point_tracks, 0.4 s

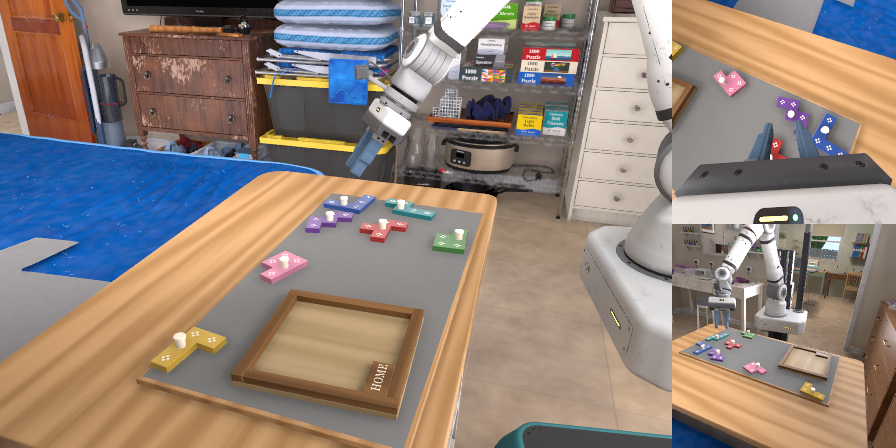R 36 -108 1017, -55 80 25, -18 -41 89, 31. Camera 462, 0 -91 -42
0: (392.2, 109.3, 0.987)
1: (357.7, 168.8, 0.995)
2: (351.9, 160.2, 1.040)

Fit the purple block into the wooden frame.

0: (388.3, 121.5, 1.007)
1: (354.5, 179.7, 1.015)
2: (348.9, 170.8, 1.061)
